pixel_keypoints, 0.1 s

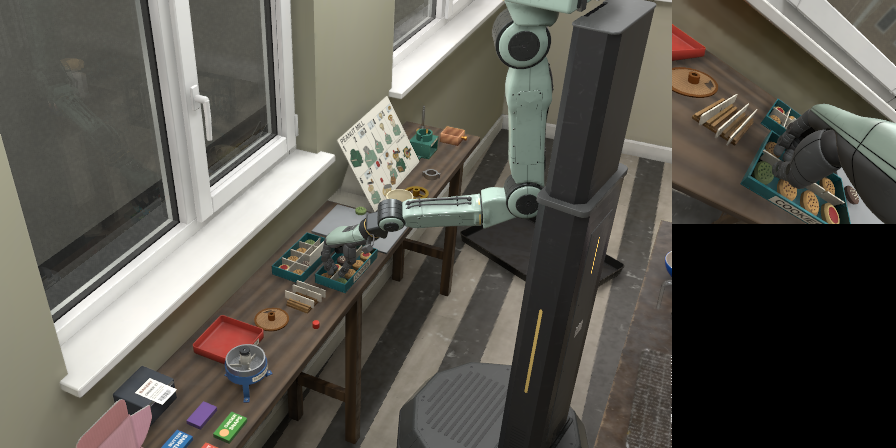R 5 128 2120, -10 81 58, -86 -36 36, 9, tips 20 43 149, 31 71 150, 10 71 150, -13 50 69. Camera 1321, -1 -83 -55

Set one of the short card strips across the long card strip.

R505515500506569499494563500t499497500i500501500m499501500r500498508
